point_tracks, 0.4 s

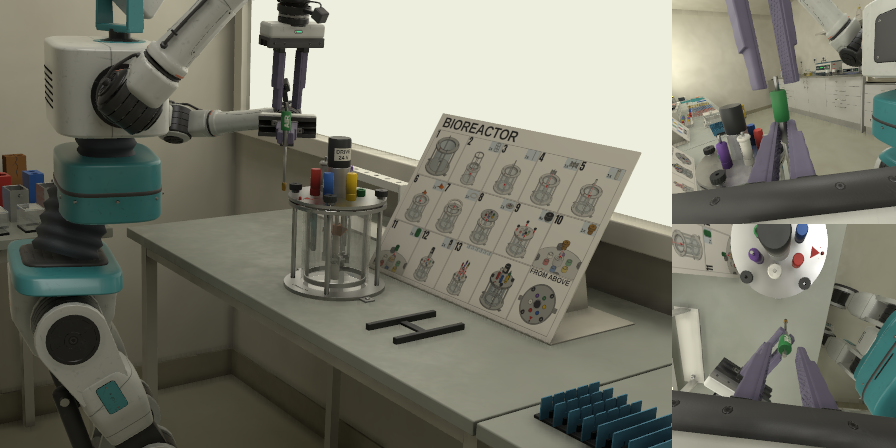R -103 -253 2032, -9 94 32, -84 10 -53, 35. L -107 -183 2053, 2 28 -96, -100 -4 -3, 11. Base. Camera 607, 4 -97 -24
0: (290.5, 44.2, 1.993)
1: (297.3, 101.3, 2.046)
2: (274.4, 102.1, 2.017)
10: (286.2, 126.0, 2.168)
11: (277.2, 136.1, 2.053)
12: (291.9, 136.6, 2.054)
base: (0.000, 0.000, 0.000)

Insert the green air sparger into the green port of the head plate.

0: (289.8, 62.8, 2.002)
1: (296.5, 119.1, 2.055)
2: (273.8, 120.2, 2.026)
10: (286.2, 125.9, 2.168)
11: (279.8, 136.0, 2.053)
12: (289.3, 136.4, 2.053)
